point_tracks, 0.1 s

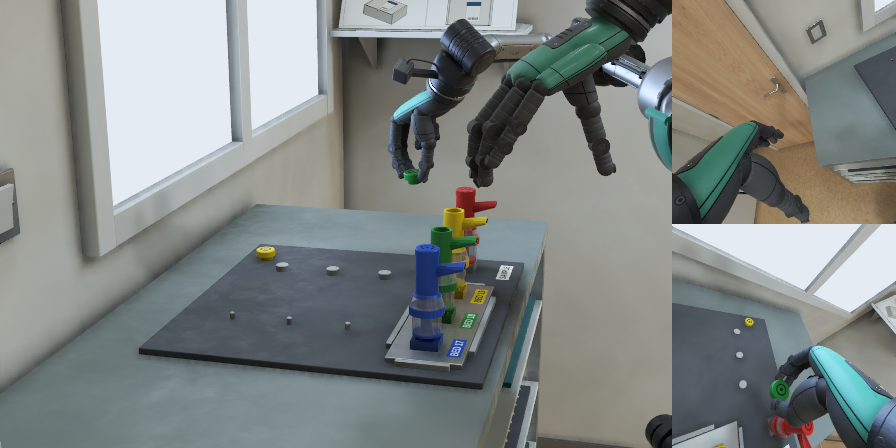R 118 -81 1591, 2 96 28, -56 -23 80, 23, tips 14 26 124, 24 63 126, 6 64 124, -9 40 59, -21 40 54. L 188 -53 949, 2 96 28, 99 -5 10, 96, tips 15 12 123, 21 -106 124, 4 -106 125, -13 -107 122, -28 -104 102. Base. Camera 553, -2 -96 -28
0: (412.8, 91.1, 1.557)
1: (421.3, 172.2, 1.574)
2: (403.9, 166.9, 1.608)
3: (0.014, 0.026, 0.124)
4: (0.024, 0.063, 0.126)
5: (0.006, 0.064, 0.124)
6: (-0.009, 0.040, 0.059)
7: (-0.021, 0.040, 0.054)
10: (545.9, 31.3, 0.915)
11: (603.7, 162.0, 0.954)
12: (479.1, 168.2, 0.943)
13: (0.015, 0.012, 0.123)
14: (0.021, -0.106, 0.124)
15: (0.004, -0.106, 0.125)
16: (-0.013, -0.107, 0.122)
17: (-0.028, -0.104, 0.102)
base: (0.000, 0.000, 0.000)

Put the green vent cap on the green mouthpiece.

0: (421.2, 85.2, 1.492)
1: (429.1, 168.4, 1.517)
2: (412.5, 166.2, 1.533)
3: (0.018, 0.054, 0.114)
4: (0.021, 0.048, 0.120)
5: (0.005, 0.053, 0.119)
6: (-0.010, 0.040, 0.058)
7: (-0.021, 0.041, 0.052)
10: (545.7, 31.4, 0.915)
11: (603.5, 162.0, 0.954)
12: (478.8, 168.2, 0.943)
